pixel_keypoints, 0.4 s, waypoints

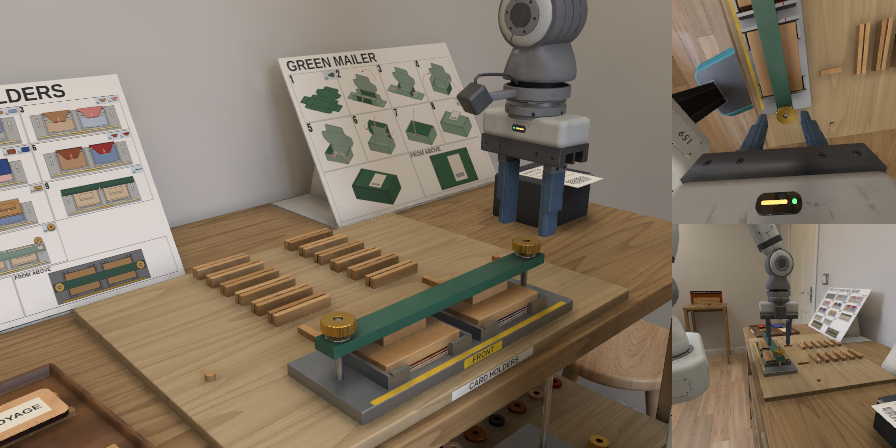R 219 -7 768, 2 95 32, -56 -26 79, 47. Base. Camera 1191, -2 -94 -33

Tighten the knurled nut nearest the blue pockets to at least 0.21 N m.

R697338505714504506668483504
